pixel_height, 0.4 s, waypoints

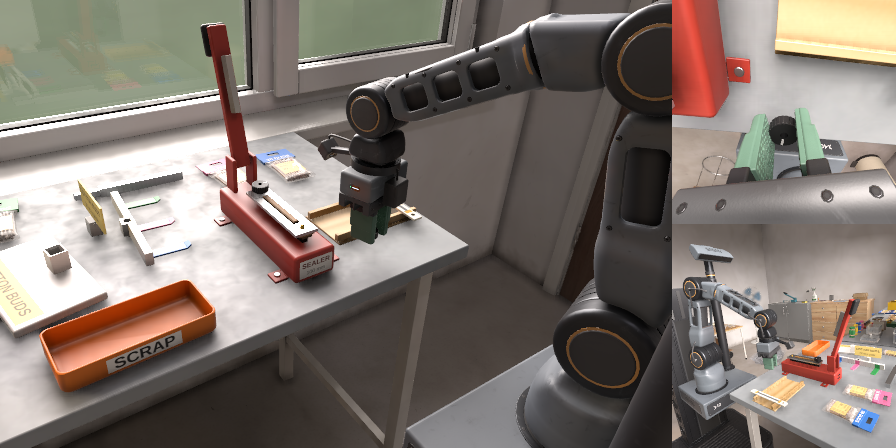R 73 447 714, 0 100 -1, 61 1 79, 23. Camera 504, 3 53 85, 100 -5 0

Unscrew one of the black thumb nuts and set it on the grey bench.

R371247021500522499477
